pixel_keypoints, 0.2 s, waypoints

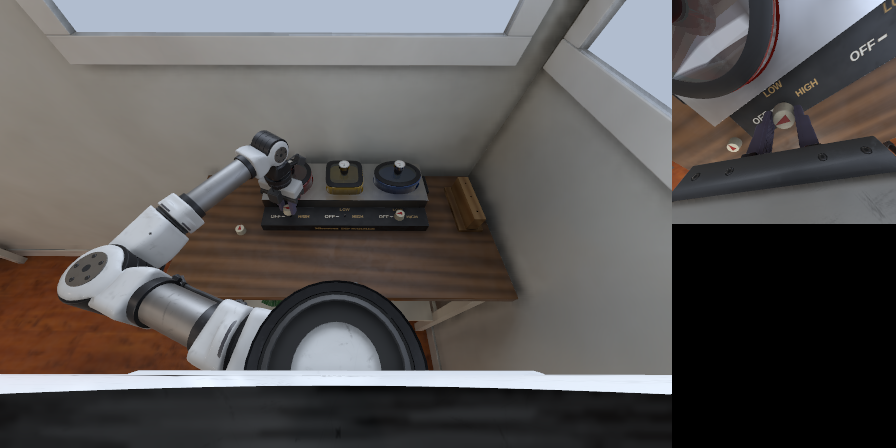R -149 -49 703, 0 55 84, 92 32 -21, 28. Base. Head 0 57. Camera 1453, 0 -54 -84

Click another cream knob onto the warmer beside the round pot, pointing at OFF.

R444439522450477514455480523
